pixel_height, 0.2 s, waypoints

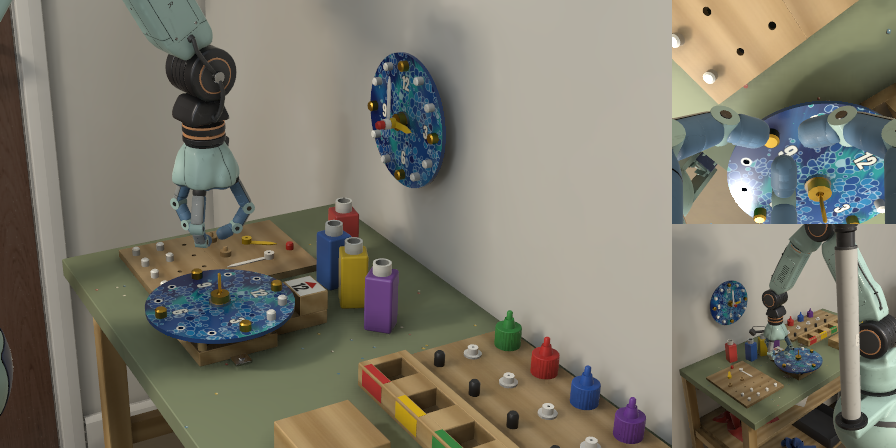R -177 675 1458, 1 100 -1, 78 -1 -62, 22, tips 0 -19 133, 16 10 133, -16 9 132. Base. Camera 779, 0 41 91, 100 -1 0

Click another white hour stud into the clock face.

R179222094501500501501t500500500i500500500m500501500 B500500500
